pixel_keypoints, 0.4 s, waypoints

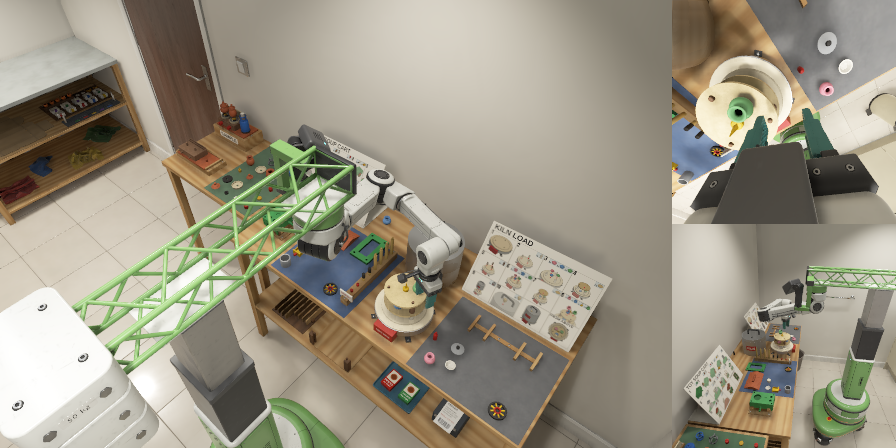R 295 244 1577, 4 71 71, 41 64 -66, 51. Base. Camera 2305, -4 -71 -71

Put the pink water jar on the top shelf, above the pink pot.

R599642490588661490601685492 B500500500
